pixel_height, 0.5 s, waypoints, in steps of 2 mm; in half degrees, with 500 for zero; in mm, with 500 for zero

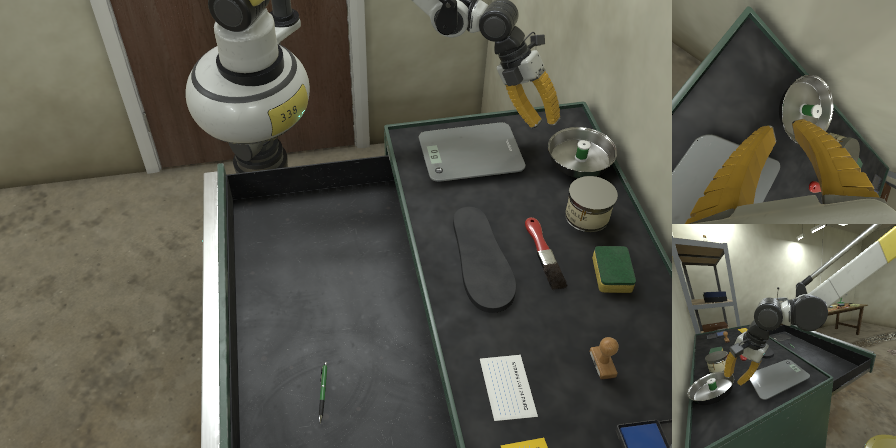R 405 1154 1350, 43 84 -31, 68 -54 -49, 28. Camera 2082, -4 74 68, 100 6 0

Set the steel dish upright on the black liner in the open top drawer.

R554143438500499500499
